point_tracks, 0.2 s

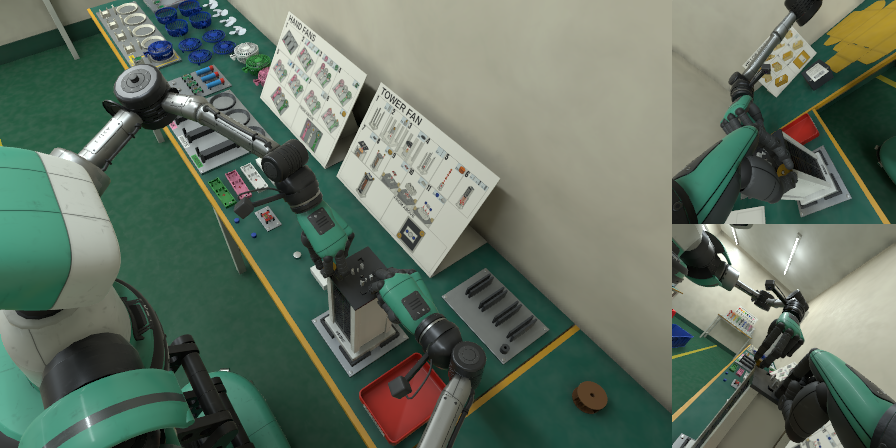R 69 120 845, -36 -3 93, -41 -89 -19, 0, tips 21 44 80, 18 45 123, 6 43 75, -10 40 66, -22 39 59. L -20 82 866, 5 61 79, -63 -59 50, 10, tips 19 -34 124, 22 -51 121, 6 -67 125, -10 -43 56, -22 -42 51. Base. Camera 985, -4 -61 -79
0: (405.6, 301.2, 0.733)
1: (374.8, 293.3, 0.847)
2: (370.4, 283.9, 0.843)
3: (0.021, 0.044, 0.080)
4: (0.018, 0.045, 0.123)
5: (0.006, 0.043, 0.075)
6: (-0.010, 0.040, 0.066)
7: (-0.022, 0.039, 0.059)
10: (319.3, 228.7, 0.771)
11: (319.6, 261.8, 0.873)
12: (329.5, 272.0, 0.858)
13: (0.019, -0.034, 0.124)
14: (0.022, -0.051, 0.121)
15: (0.006, -0.067, 0.125)
16: (-0.010, -0.043, 0.056)
17: (-0.022, -0.042, 0.051)
base: (0.000, 0.000, 0.000)

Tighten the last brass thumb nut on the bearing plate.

0: (405.9, 302.9, 0.738)
1: (375.2, 295.2, 0.852)
2: (370.9, 285.9, 0.848)
3: (0.021, 0.044, 0.081)
4: (0.020, 0.034, 0.118)
10: (322.0, 227.9, 0.773)
11: (318.3, 257.5, 0.881)
12: (335.4, 275.0, 0.855)
13: (0.014, -0.022, 0.124)
14: (0.023, -0.069, 0.124)
15: (0.006, -0.073, 0.125)
16: (-0.010, -0.041, 0.059)
17: (-0.021, -0.040, 0.054)
